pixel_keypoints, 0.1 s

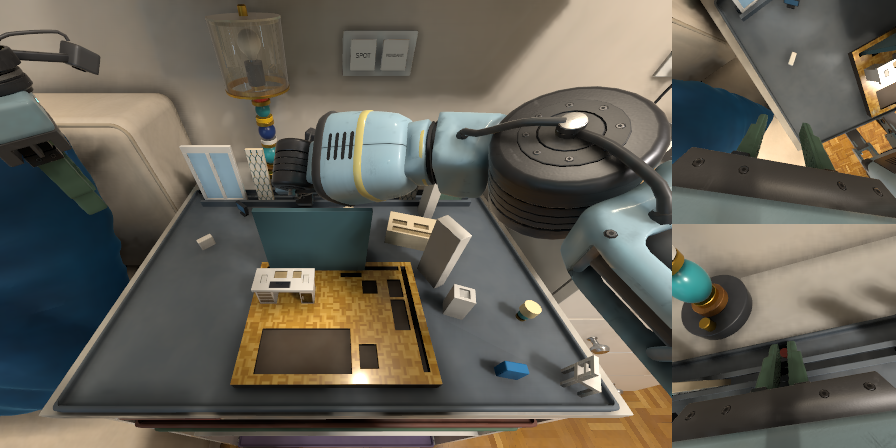R -63 -80 592, 0 5 100, 100 0 0, 11. L -323 -39 314, 1 70 72, 74 48 -48, 45. Base. Head 0 45. Camera 391, 0 -71 -71

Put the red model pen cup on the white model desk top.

R467433500468450500479450500 L157304501 B500500500
